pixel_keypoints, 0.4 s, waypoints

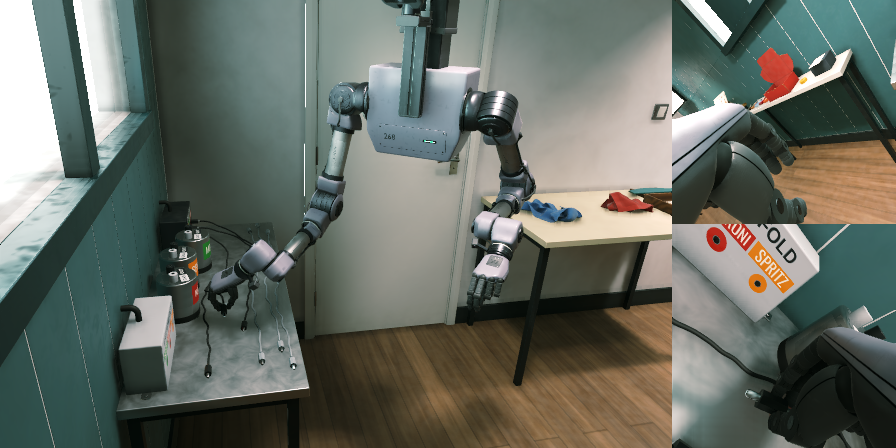R -345 252 1513, -11 82 57, -99 -4 -13, 11, tips 13 33 124, 22 60 126, 5 58 125, -12 43 55, -28 40 50. L 368 210 1287, -17 98 10, 54 1 84, 34, tips 15 -23 124, 23 -72 125, 5 -72 125, -11 -40 66, -27 -38 60. Base. Camera 878, 3 -92 -38

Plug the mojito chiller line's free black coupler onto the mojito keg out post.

R388555547389591554382590554t504523492i499486495m500490495r500499500l500500500 L648552500642616503635620498t500500500i500500500m500500500r500500500l500500500 B501500500
